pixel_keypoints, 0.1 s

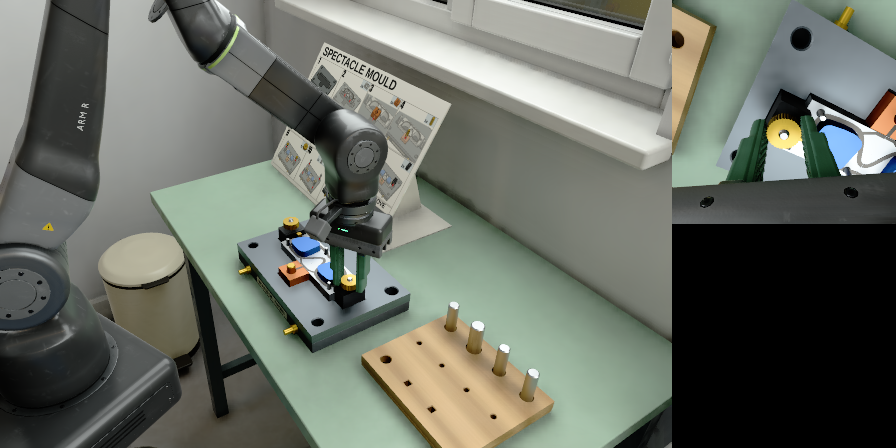R 21 84 850, 0 83 56, -90 -25 37, 27. Camera 611, 0 -83 -56

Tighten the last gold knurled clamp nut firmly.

R514482500518585504508576497
